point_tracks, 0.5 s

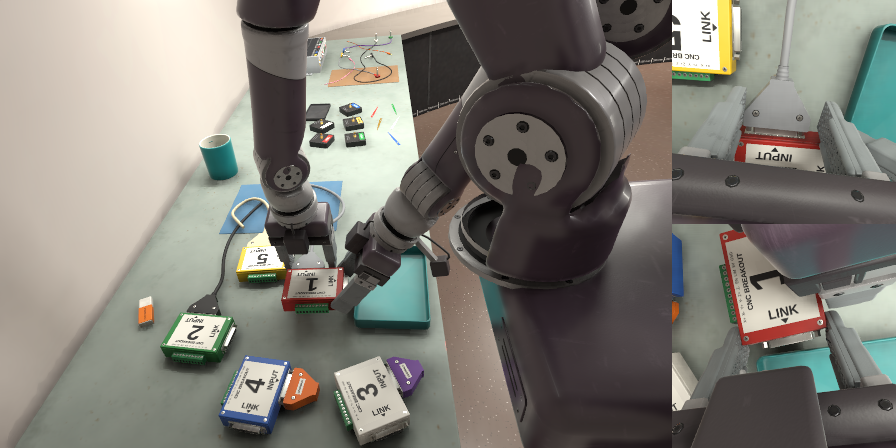R 14 98 687, -49 65 58, 11 -61 78, 70. L -43 64 736, 13 65 74, 99 -2 -15, 64. Camera 555, -10 -79 -61
0: (386.0, 236.8, 0.617)
1: (341.1, 305.9, 0.651)
2: (346.3, 265.1, 0.722)
10: (295.8, 213.0, 0.647)
11: (334.0, 259.9, 0.730)
12: (285.9, 260.4, 0.743)

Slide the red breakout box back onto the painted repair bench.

0: (384.0, 237.9, 0.616)
1: (338.9, 303.8, 0.655)
2: (344.3, 267.5, 0.717)
10: (277.7, 178.2, 0.620)
11: (319.4, 230.9, 0.703)
12: (269.8, 231.9, 0.716)
